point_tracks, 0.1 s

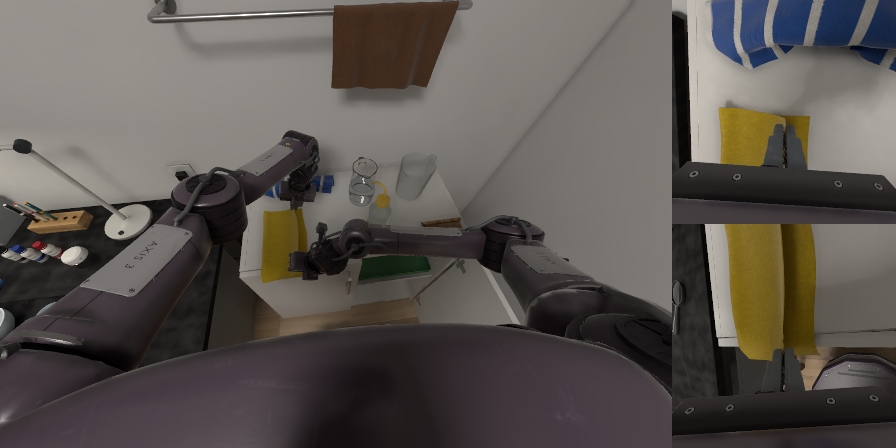R -115 130 679, -50 27 83, 87 15 47, 2. L -151 -64 804, -29 41 87, 95 3 30, 2. Base. Camera 1039, 0 -54 -84
0: (313.5, 260.7, 0.580)
1: (293.6, 265.7, 0.674)
2: (300.5, 266.1, 0.684)
10: (297.7, 186.8, 0.700)
11: (296.0, 205.3, 0.807)
12: (289.9, 204.9, 0.800)
base: (0.000, 0.000, 0.000)

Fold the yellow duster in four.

0: (316.6, 261.5, 0.587)
1: (296.8, 266.3, 0.681)
2: (303.0, 266.7, 0.691)
10: (301.6, 188.6, 0.710)
11: (299.2, 206.6, 0.817)
12: (293.6, 206.3, 0.811)
